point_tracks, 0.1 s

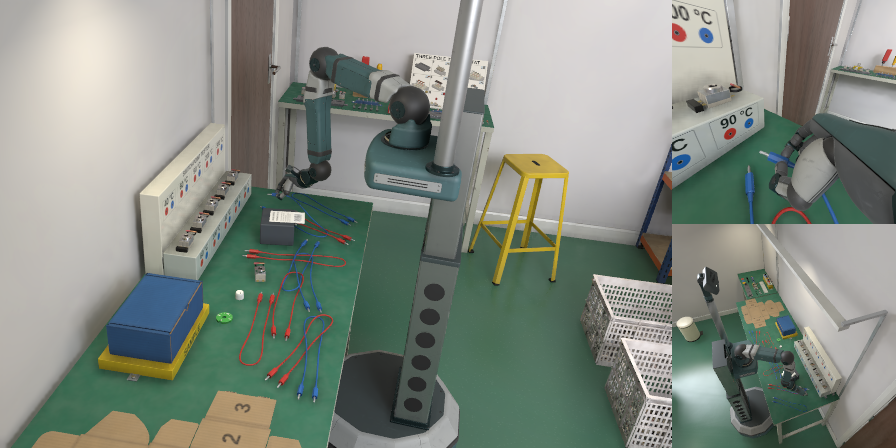R -216 -98 2233, -65 71 28, -15 -48 87, 1, tips 18 35 106, 19 57 107, 7 45 63. Base. Camera 1824, 8 -88 -47
0: (296.2, 171.7, 2.200)
1: (275.5, 197.3, 2.224)
2: (275.1, 194.8, 2.242)
3: (0.018, 0.035, 0.106)
4: (0.019, 0.057, 0.107)
5: (0.007, 0.045, 0.063)
base: (0.000, 0.000, 0.000)

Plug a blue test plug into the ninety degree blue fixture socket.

0: (297.0, 162.1, 2.183)
1: (275.9, 187.7, 2.207)
2: (275.5, 185.4, 2.224)
3: (0.019, 0.048, 0.099)
4: (0.020, 0.046, 0.101)
